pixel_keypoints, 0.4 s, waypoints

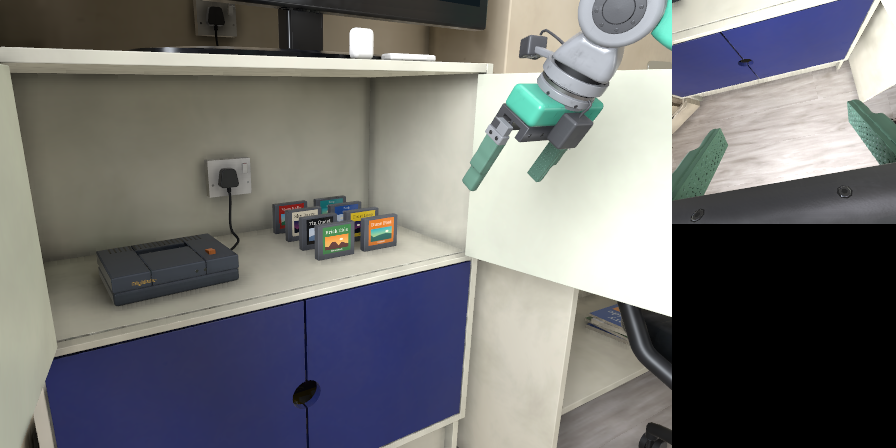R 220 -64 624, -27 68 68, 87 -14 48, 110. Base. Camera 941, 0 -96 -27

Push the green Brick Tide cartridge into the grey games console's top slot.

R713442551
